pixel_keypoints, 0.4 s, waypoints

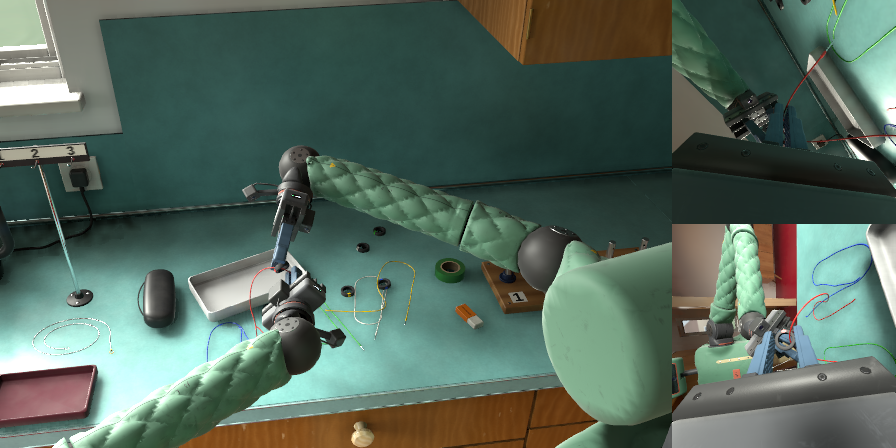R -104 66 1232, -17 85 -50, -23 46 86, 28. L -77 95 1239, -5 -45 89, -72 64 28, 5. Camera 889, -2 -83 -56

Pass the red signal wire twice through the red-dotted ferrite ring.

R456471500443546503440560497 L452637490451586491458575492
